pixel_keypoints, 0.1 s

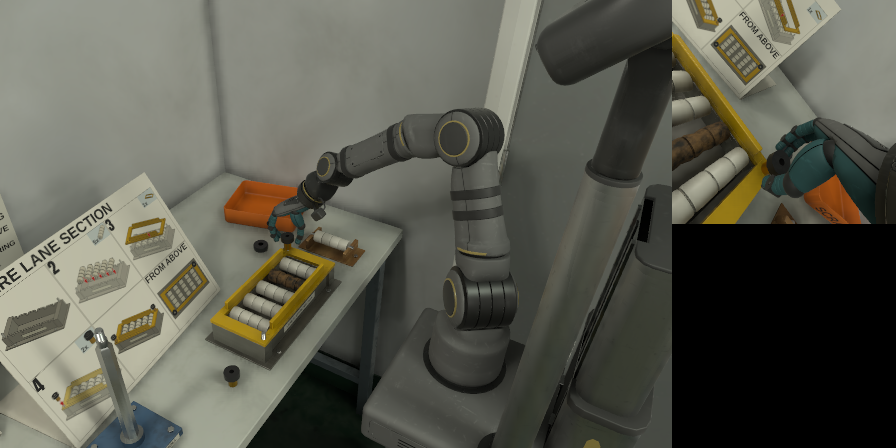R -108 30 1213, -2 82 57, -95 -20 25, 35, tips 13 15 105, 21 63 106, 5 63 105. Base. Camera 1582, 3 -81 -58

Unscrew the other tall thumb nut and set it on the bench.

R449450499459525494442510506t500500500i500500500m500500500
